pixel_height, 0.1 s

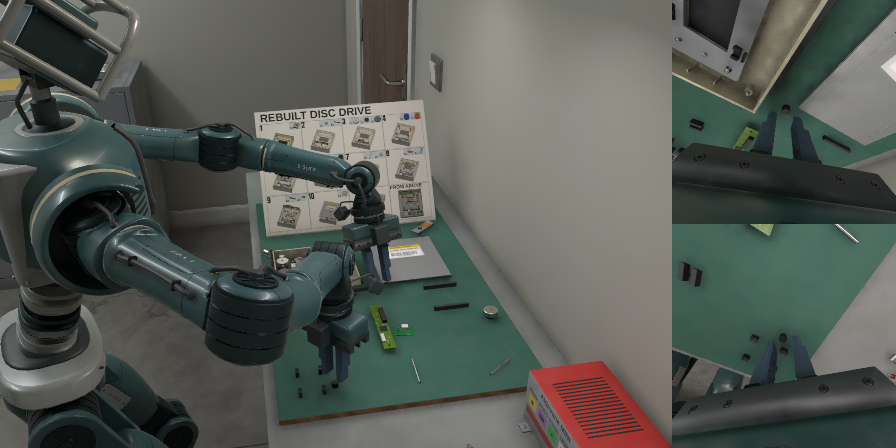R -25 713 831, 0 100 0, 75 0 -66, 22. L 66 717 1115, 15 95 -27, 87 1 49, 22. Base. Camera 762, -2 47 88, 100 3 0

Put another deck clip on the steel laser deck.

R334368049 L379283031501500499500 B500500500
